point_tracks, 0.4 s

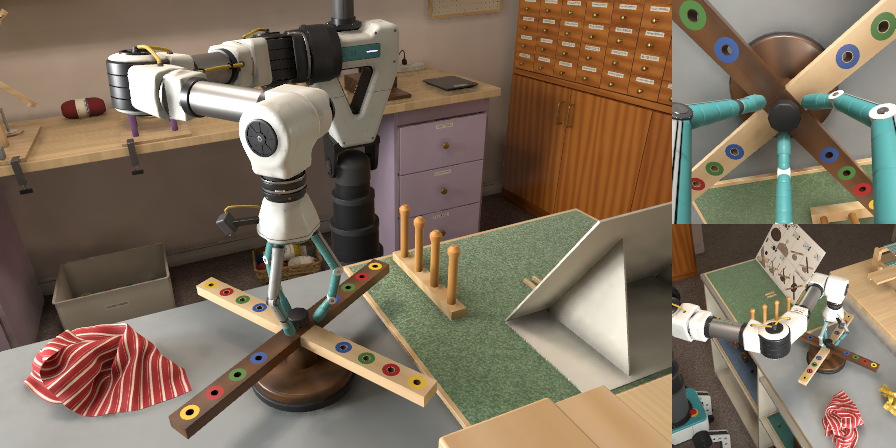R -57 140 785, 5 89 46, 35 -45 82, 43, tips 0 -28 199, 24 13 199, -24 14 199. Base. Camera 588, -6 -89 -46
0: (290.0, 247.0, 0.729)
1: (288.6, 328.9, 0.759)
2: (305.6, 304.1, 0.810)
3: (0.000, -0.028, 0.199)
4: (0.024, 0.013, 0.199)
5: (-0.024, 0.014, 0.199)
base: (0.000, 0.000, 0.000)

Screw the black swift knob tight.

0: (289.6, 247.0, 0.730)
1: (298.1, 329.3, 0.757)
2: (295.8, 303.9, 0.812)
3: (0.000, -0.027, 0.200)
